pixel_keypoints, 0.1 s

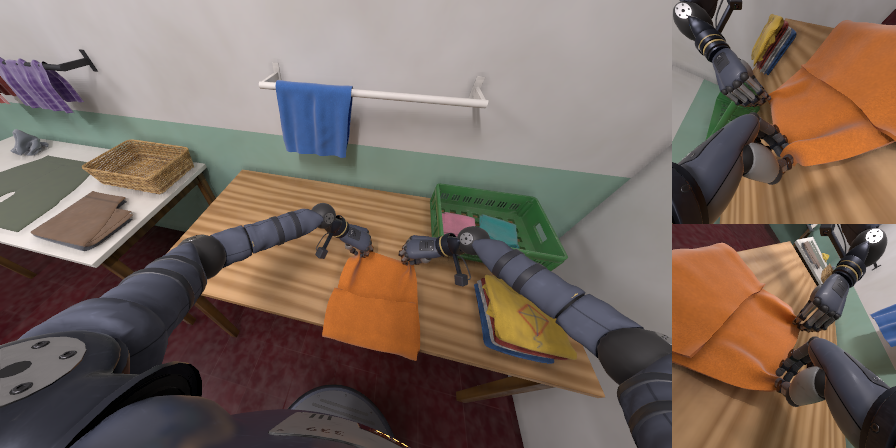R 249 127 748, 3 47 88, -97 -20 14, 0, tips 16 41 122, 21 58 125, 4 55 124, -12 52 122, -27 55 109. L 76 101 778, 8 48 87, -97 -16 18, 4, tips 16 -41 122, 21 -59 124, 4 -60 124, -12 -56 122, -28 -58 109. Base. Head 14 48. Camera 713, 0 -67 -74

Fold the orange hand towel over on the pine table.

R586542455576557469573556468t500509496i499491497m500499500r500500500l500500500 L520526456519542468522543470t500493498i500506498m500502499r500500500l500500500 B500500500 E499500
